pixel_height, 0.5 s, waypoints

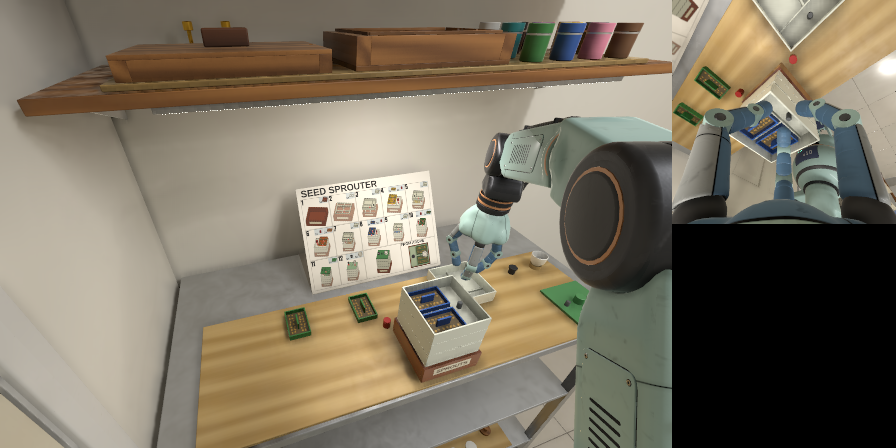R 283 450 498, -8 100 0, 58 4 -81, 32, tips 0 -24 146, 21 12 146, -21 12 146. Base. Head -16 34. Camera 662, 0 56 83, 100 0 0

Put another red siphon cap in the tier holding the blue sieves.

R473288122498479504501t500500500i500500500m500500500 B500500500
